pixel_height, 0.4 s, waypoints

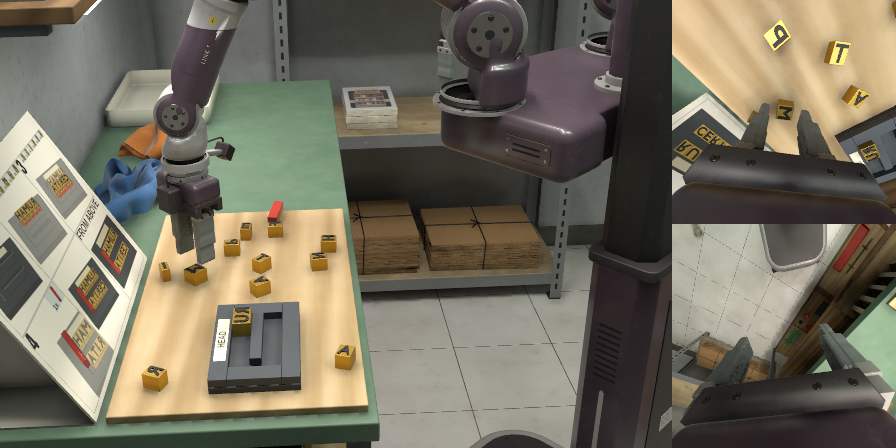R 232 475 1579, 0 100 0, -73 0 -69, 94. L -228 611 1168, 1 100 0, 72 -1 -69, 41. Base. Camera 675, -1 44 90, 100 2 0

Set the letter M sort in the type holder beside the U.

R463078200 L194263041500497499490 B500500500
